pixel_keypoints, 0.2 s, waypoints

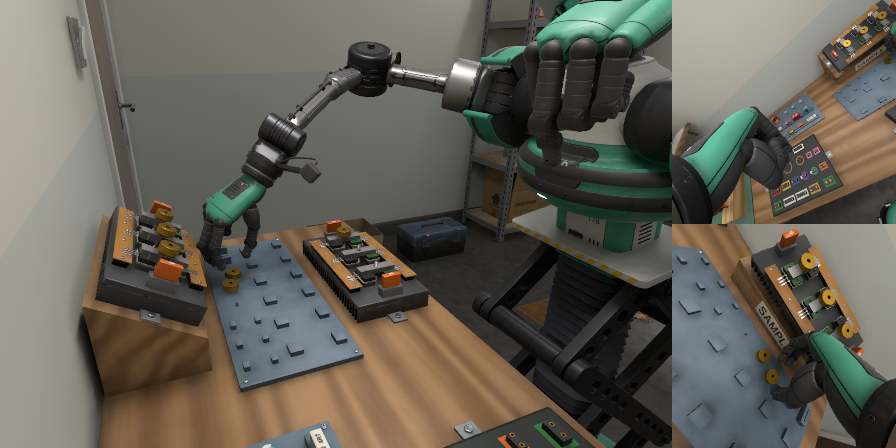R -176 55 750, -10 87 48, -74 26 -62, 37, tips 15 21 124, 23 73 126, 6 72 126, -10 40 66, -21 39 60. L 181 -58 359, 0 93 38, 93 -14 35, 0, tips 21 -44 81, 17 -48 125, 6 -43 74, -10 -40 66, -22 -38 60. Base. Camera 387, 0 -93 -38

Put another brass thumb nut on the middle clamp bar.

R397460507412545508381561504t500501500m500501500l500500500 L749149502t500500500i500500500m500500500r500500500l500500500 B500500500
